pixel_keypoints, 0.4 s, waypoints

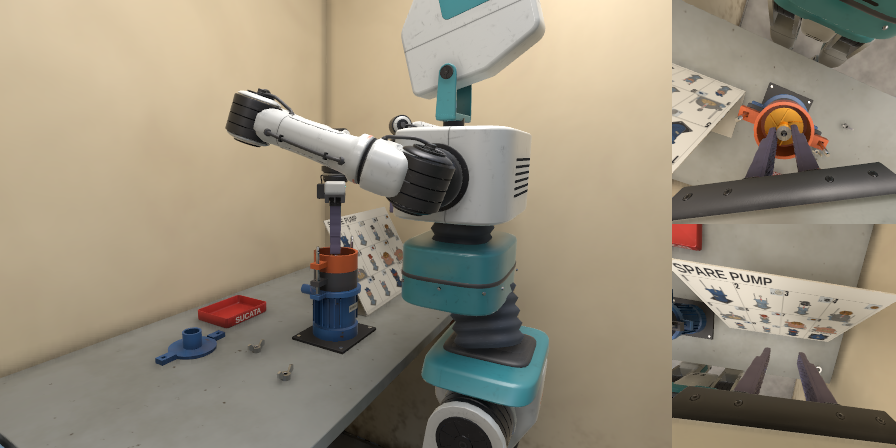R 197 -51 1371, -1 99 16, 52 -13 84, 50. L -1 58 1061, 0 99 16, -3 16 -99, 26. Base. Camera 457, 1 -99 -16

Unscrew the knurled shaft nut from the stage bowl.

R561419500556476500564473500 L498462499501534515495532484 B500500500
